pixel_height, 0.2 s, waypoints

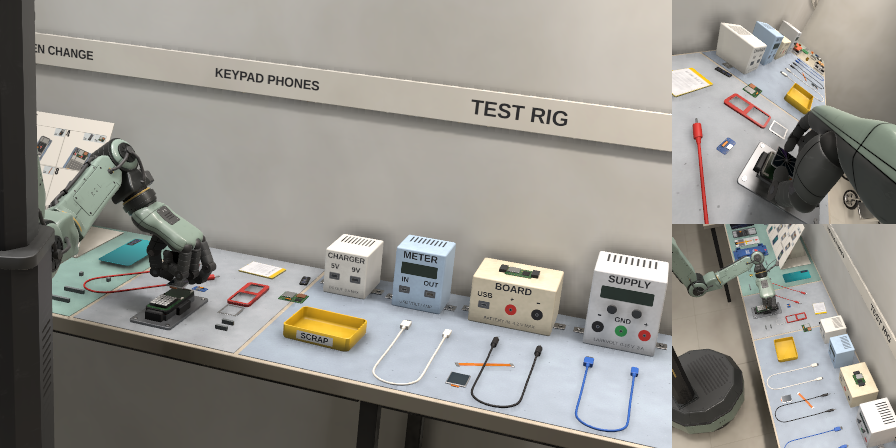R -244 700 1752, 4 100 4, 94 -2 -33, 16, tips 23 31 129, 23 80 130, 8 52 80, -13 50 71. Camera 746, 2 30 95, 100 -7 0

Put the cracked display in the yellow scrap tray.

R206276069525490485485t500506498i501495498m500501497r500500498
